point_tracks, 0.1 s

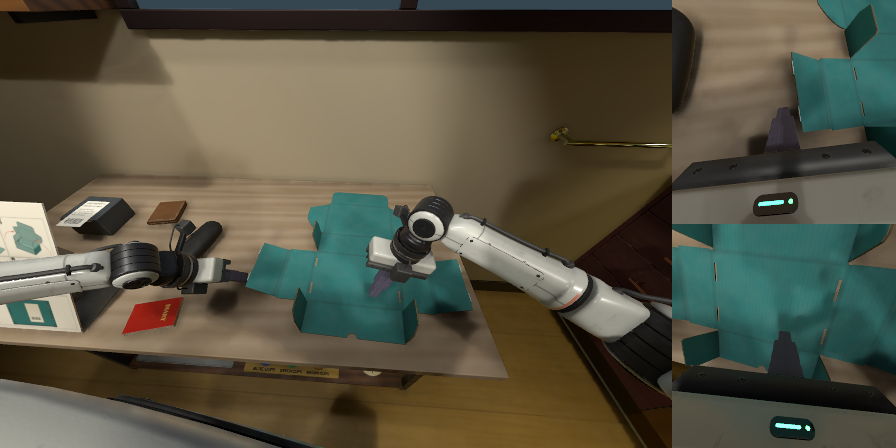R 96 164 555, -24 67 70, 97 24 10, 0. L -253 143 602, 29 29 91, 96 -13 -26, 0. Base. Head 12 45. Camera 546, 0 -71 -71
0: (394.2, 262.9, 0.471)
1: (369.9, 288.5, 0.554)
2: (377.6, 290.2, 0.556)
10: (204.2, 271.9, 0.493)
11: (244.1, 275.9, 0.600)
12: (237.8, 276.3, 0.605)
base: (0.000, 0.000, 0.000)
head: (0.209, 0.785)

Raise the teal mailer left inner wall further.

0: (392.3, 266.9, 0.483)
1: (368.6, 291.3, 0.566)
2: (376.1, 293.0, 0.568)
10: (204.3, 271.8, 0.493)
11: (244.1, 275.8, 0.600)
12: (237.8, 276.3, 0.605)
head: (0.208, 0.784)
